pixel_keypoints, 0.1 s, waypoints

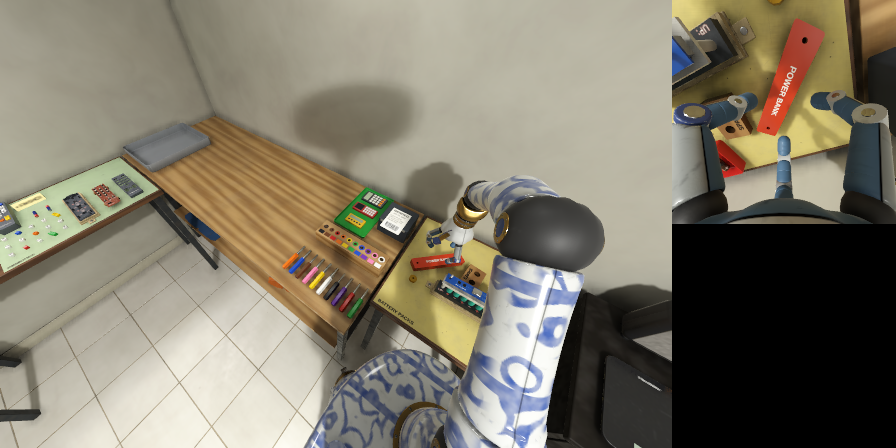R 366 89 758, 0 64 77, 1 -77 64, 67, tips 0 -41 143, 36 21 144, -36 21 143. Base. Camera 1505, 0 -63 -77

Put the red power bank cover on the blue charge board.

R615513546606558547597530535t500501499i501500500m501500500 B500501500
